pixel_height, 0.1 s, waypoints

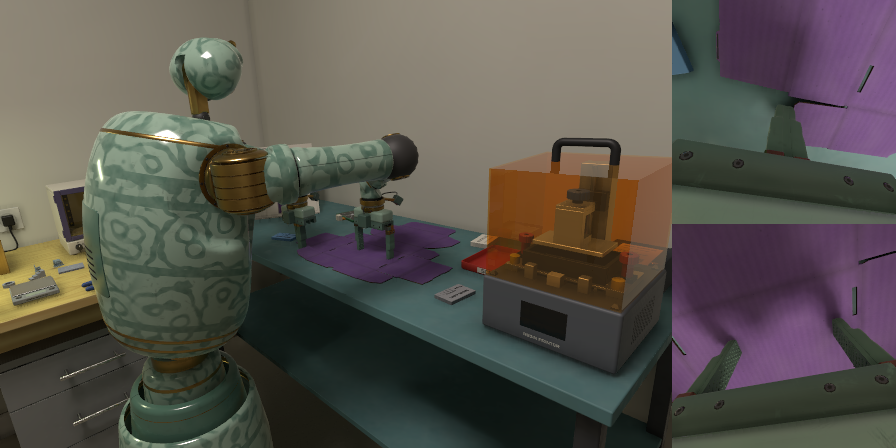R 81 420 1141, 0 100 0, 65 0 -76, 108. L -133 417 1220, 3 100 -2, 65 -3 -76, 0. Base. Camera 435, -2 28 96, 100 7 0

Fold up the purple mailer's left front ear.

R373251009499500500501 L303236045485500488500 B500500500
